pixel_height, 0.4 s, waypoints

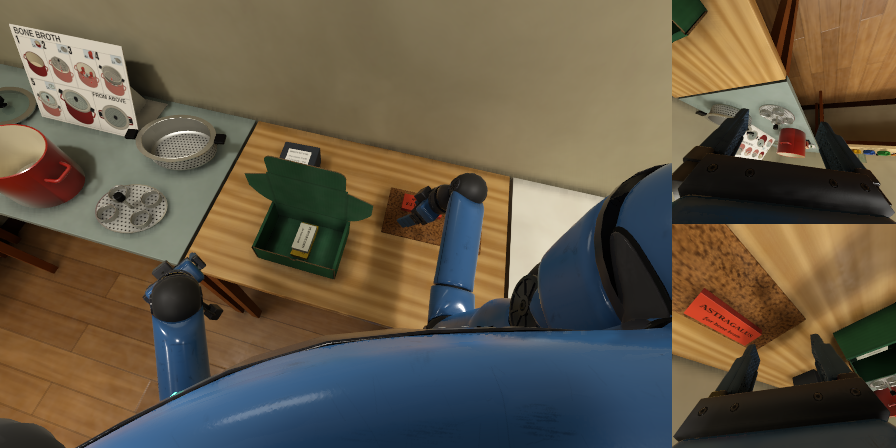R 212 782 439, -32 91 26, -68 -3 -73, 72. L -358 687 229, -46 77 45, -70 0 -71, 94. Base. Camera 895, 0 89 46, 100 0 0

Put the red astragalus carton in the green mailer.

R433193098512448513500 L174273208 B500500500
